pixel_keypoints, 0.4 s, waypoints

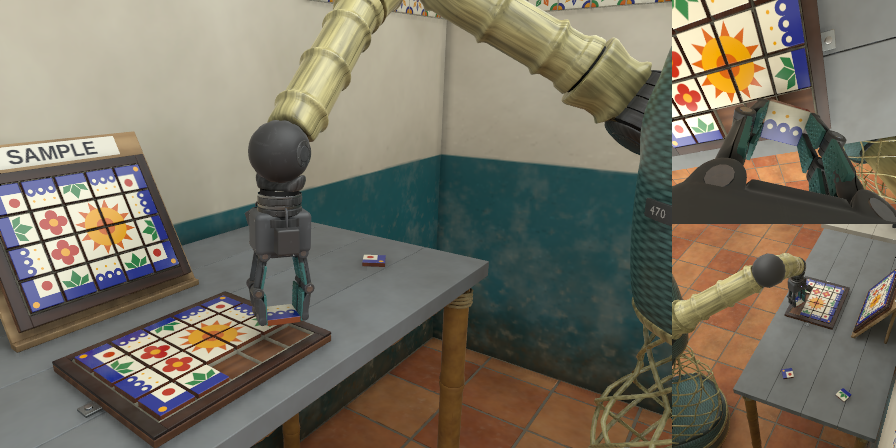R -84 123 779, -2 97 24, 94 -6 35, 49. Base. Camera 410, -1 -96 -28

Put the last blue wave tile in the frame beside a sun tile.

R401538424382671408418652440 B500500500
